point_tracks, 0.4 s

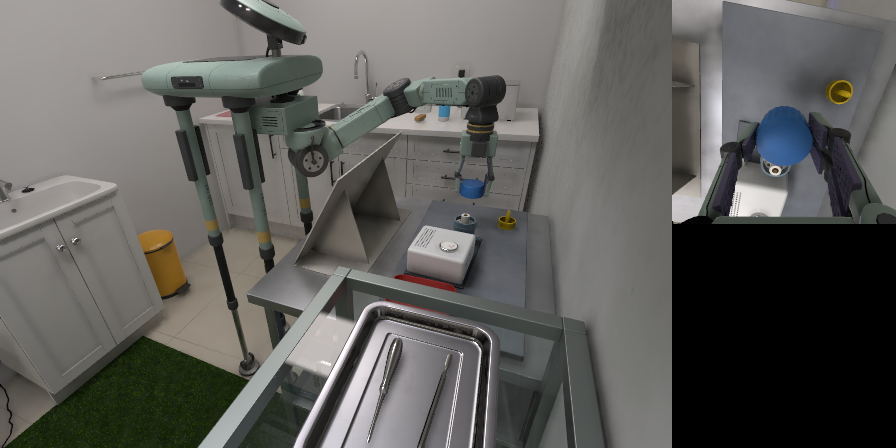R 370 -100 964, 6 88 48, 96 9 -28, 58. Base. Camera 544, -6 -88 -48
0: (477.1, 142.4, 0.906)
1: (456.2, 185.1, 0.974)
2: (486.8, 186.8, 0.953)
base: (0.000, 0.000, 0.000)

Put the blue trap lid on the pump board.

0: (480.2, 140.0, 0.989)
1: (462.2, 179.5, 1.057)
2: (486.9, 180.8, 1.038)
